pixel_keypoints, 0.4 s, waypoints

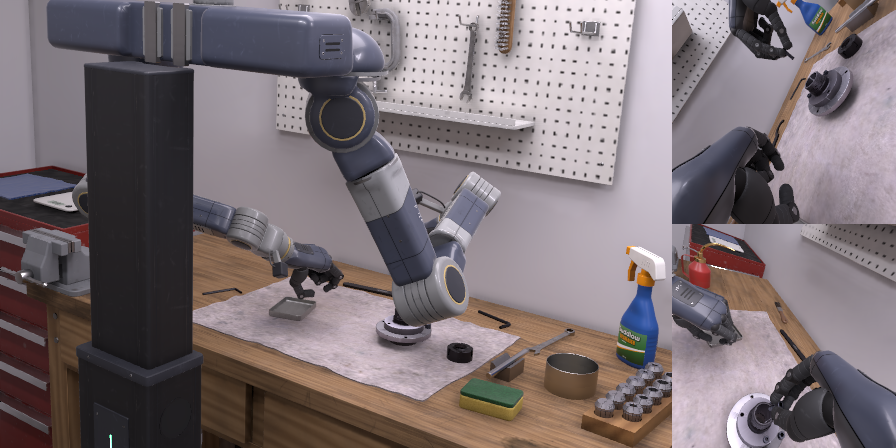R 152 97 1711, -30 91 28, -18 -34 92, 0, tips 15 37 124, 24 52 125, 6 53 125, -10 41 59, -22 40 53. L -35 145 1800, 11 78 61, -93 30 -21, 8, tips 17 -31 106, 18 -64 107, 7 -44 74, -10 -40 66, -21 -39 59. Base. Camera 677, 4 -97 -26

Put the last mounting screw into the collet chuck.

R556504502558592505554589500t500505499i499497499m500497499r500500500l501500501 L475537500475608500489599500t500500500i500500500m500500500r500500500l500500500 B500500500
